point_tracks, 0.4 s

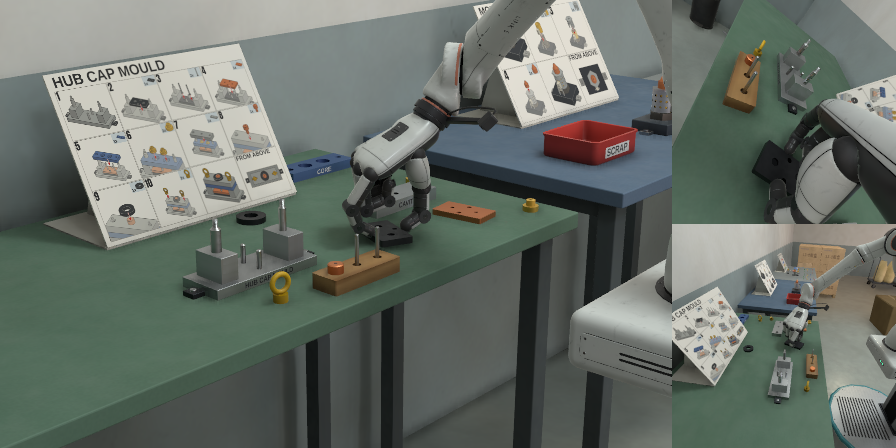R 84 14 1832, -3 94 35, -92 11 -38, 27, tips 24 33 159, 23 101 161, 9 62 91, -14 58 81, -30 58 74. Base. Camera 608, -1 -95 -32
0: (389.7, 161.5, 1.790)
1: (399.0, 229.9, 1.841)
2: (373.1, 233.2, 1.823)
3: (0.024, 0.033, 0.159)
4: (0.023, 0.101, 0.161)
5: (0.009, 0.062, 0.091)
6: (-0.014, 0.058, 0.081)
7: (-0.030, 0.058, 0.074)
base: (0.000, 0.000, 0.000)

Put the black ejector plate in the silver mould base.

0: (389.9, 145.3, 1.781)
1: (395.2, 215.0, 1.829)
2: (377.1, 217.2, 1.817)
3: (0.025, 0.049, 0.153)
4: (0.026, 0.085, 0.155)
5: (0.009, 0.064, 0.089)
6: (-0.014, 0.061, 0.079)
7: (-0.030, 0.058, 0.073)
